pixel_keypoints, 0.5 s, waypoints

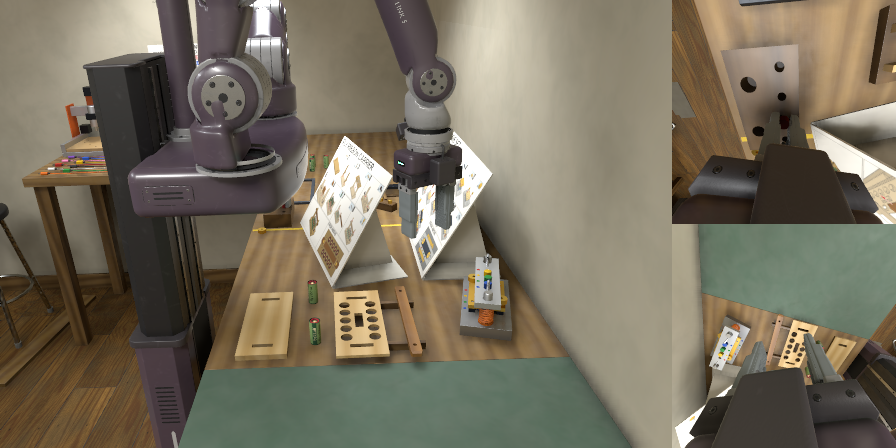R 143 0 833, 4 92 38, -89 21 -41, 55. L -161 -67 1643, 3 92 38, 97 6 -23, 14. Base. Camera 1488, -3 -92 -39

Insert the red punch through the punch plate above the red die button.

R591389500 L444385486451442487444442486 B500499500
